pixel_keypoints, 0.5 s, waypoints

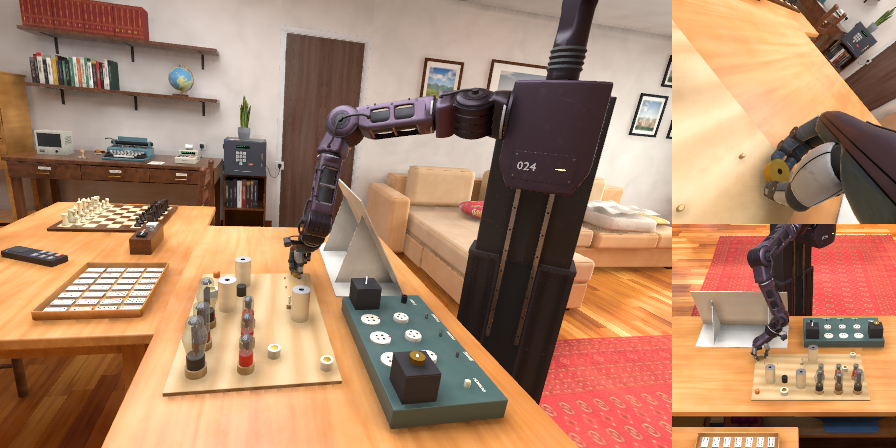R -112 141 1048, -8 96 28, -42 -28 86, 17, tips 12 24 105, 20 54 105, 5 53 105, -8 34 52, -17 33 47. Base. Camera 1259, 8 -96 -28

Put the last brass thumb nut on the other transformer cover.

R462499491461561497458557485t502515496i499492498m501495498r499500496l500501496
